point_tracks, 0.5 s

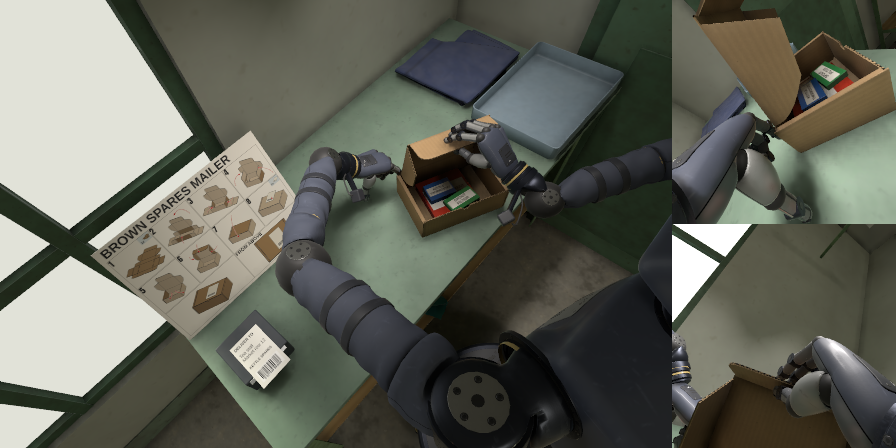R 248 -178 860, -67 -31 67, -27 -75 -61, 0, tips 16 40 123, 21 52 124, 2 54 124, -14 54 123, -28 53 110. L 128 -101 1048, 29 41 86, -83 55 3, 68, tips 15 13 123, 15 -96 126, 6 -44 74, -10 -40 66, -22 -39 59. Camera 1712, -14 -50 -86
0: (503.5, 151.0, 0.779)
1: (450.6, 144.4, 0.866)
2: (449.8, 136.3, 0.854)
3: (0.016, 0.040, 0.123)
4: (0.021, 0.052, 0.124)
5: (0.002, 0.054, 0.124)
6: (-0.014, 0.054, 0.123)
7: (-0.028, 0.053, 0.110)
10: (374.2, 159.3, 0.944)
11: (369.8, 193.5, 1.049)
12: (397.8, 175.1, 1.047)
13: (0.015, 0.013, 0.123)
14: (0.015, -0.096, 0.126)
15: (0.006, -0.044, 0.074)
16: (-0.010, -0.040, 0.066)
17: (-0.022, -0.039, 0.059)

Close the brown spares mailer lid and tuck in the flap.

0: (496.0, 155.5, 0.811)
1: (446.3, 148.5, 0.900)
2: (445.5, 140.6, 0.888)
3: (0.015, 0.040, 0.122)
5: (0.002, 0.053, 0.124)
7: (-0.028, 0.053, 0.109)
10: (373.8, 159.7, 0.947)
11: (369.5, 193.8, 1.052)
12: (397.3, 175.6, 1.050)
13: (0.015, 0.012, 0.123)
14: (0.018, -0.096, 0.126)
16: (-0.010, -0.041, 0.067)
